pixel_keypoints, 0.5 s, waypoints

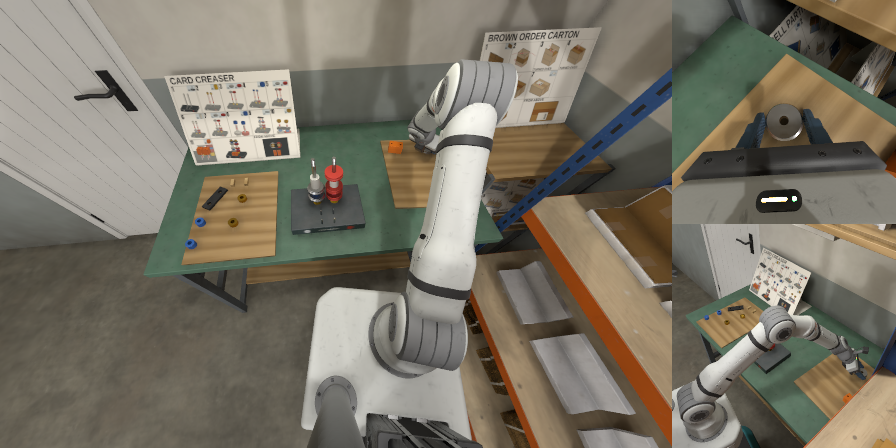R 375 -313 916, 45 2 89, 72 58 -37, 55. Base. Camera 646, 0 -53 -85

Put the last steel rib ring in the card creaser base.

R561351316561365339576377340 B500500500
